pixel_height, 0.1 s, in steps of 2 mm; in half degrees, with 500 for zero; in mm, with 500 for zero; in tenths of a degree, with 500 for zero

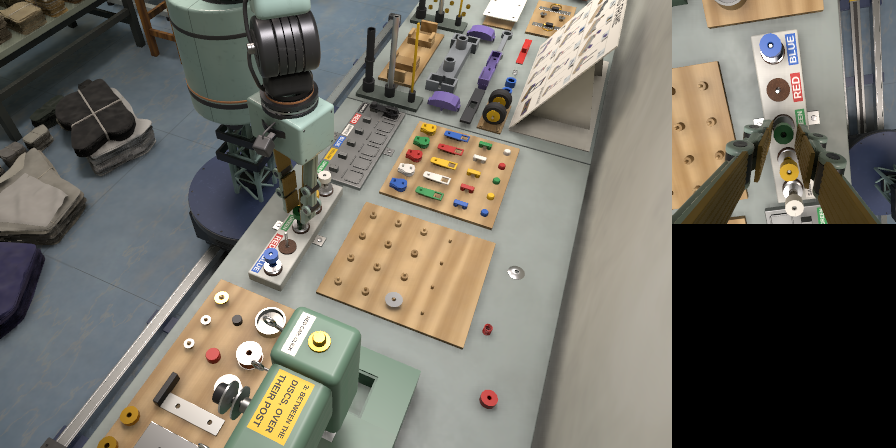R -73 721 660, 0 100 0, -75 0 66, 33. Base. Camera 1590, 0 76 65, 100 0 0

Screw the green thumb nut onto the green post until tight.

R298204435500461500500 B500500500
